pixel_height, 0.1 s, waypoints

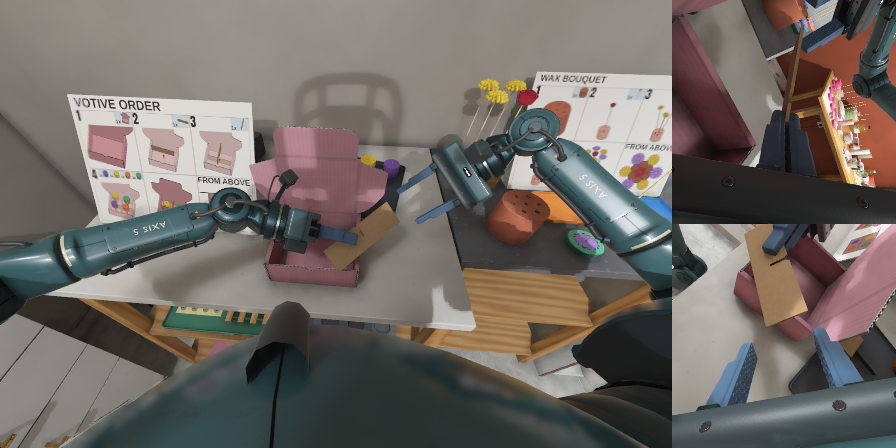R 149 351 357, -74 67 -5, -53 -53 66, 57. L 25 378 292, 94 35 0, 28 -75 -60, 2. Base. Head -9 49. Camera 509, 0 76 65, 100 0 0

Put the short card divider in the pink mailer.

R407192148482527500500 L341235132521516511498 B500500500 E501500
